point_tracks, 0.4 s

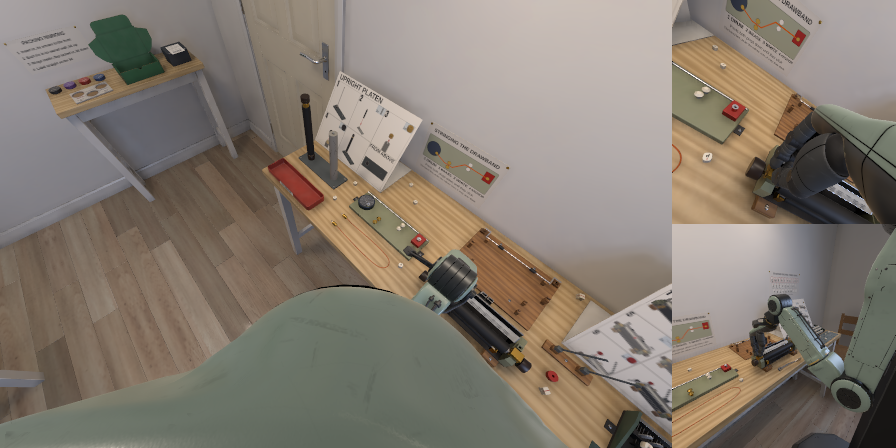R 289 153 734, -7 54 84, 79 -49 37, 0, tips 20 46 149, 31 62 150, 8 62 150, -13 49 79. Base. Camera 801, 0 -54 -84
0: (455.6, 258.7, 0.633)
1: (434.0, 278.4, 0.731)
2: (438.5, 274.4, 0.738)
3: (0.020, 0.046, 0.149)
4: (0.031, 0.062, 0.150)
5: (0.008, 0.062, 0.150)
6: (-0.013, 0.049, 0.079)
base: (0.000, 0.000, 0.000)

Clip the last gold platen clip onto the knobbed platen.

0: (451.8, 262.3, 0.652)
1: (431.2, 281.0, 0.749)
2: (435.6, 277.1, 0.757)
3: (0.021, 0.056, 0.146)
4: (0.030, 0.055, 0.149)
5: (0.008, 0.057, 0.148)
6: (-0.013, 0.049, 0.077)
